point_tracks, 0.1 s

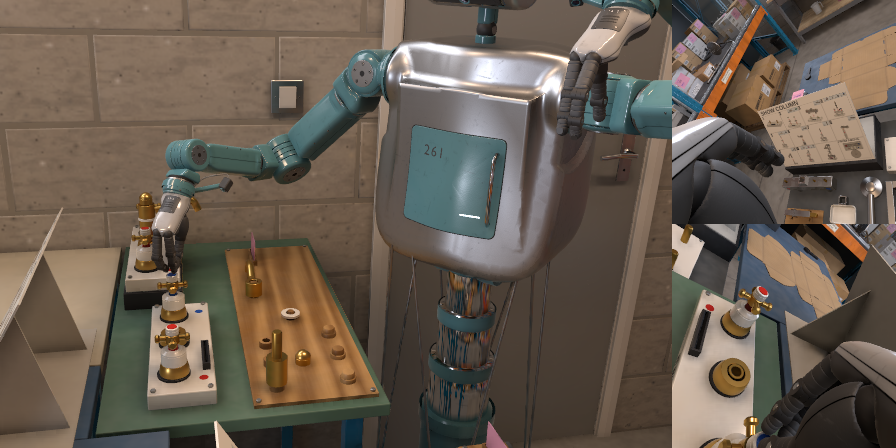R -323 80 1397, -3 94 34, -30 32 -90, 4, tips 15 36 125, 21 54 126, 4 57 126. L 311 -131 883, -3 94 34, 61 -25 75, 96, tips 15 12 123, 21 -106 124, 4 -106 125. Base. Camera 696, 3 -94 -34
0: (169.0, 206.1, 1.356)
1: (175.1, 261.3, 1.408)
2: (168.9, 265.7, 1.387)
3: (0.015, 0.036, 0.125)
4: (0.021, 0.054, 0.126)
5: (0.004, 0.057, 0.126)
10: (598.4, 18.9, 0.842)
11: (598.5, 112.1, 0.927)
12: (566.8, 125.3, 0.839)
13: (0.015, 0.012, 0.123)
14: (0.021, -0.106, 0.124)
15: (0.004, -0.106, 0.125)
base: (0.000, 0.000, 0.000)

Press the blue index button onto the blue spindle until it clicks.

0: (169.0, 206.3, 1.356)
1: (174.7, 261.7, 1.407)
2: (169.5, 265.5, 1.388)
3: (0.015, 0.041, 0.125)
4: (0.021, 0.051, 0.125)
5: (0.004, 0.051, 0.126)
10: (598.3, 19.0, 0.842)
11: (598.5, 112.2, 0.927)
12: (566.8, 125.4, 0.839)
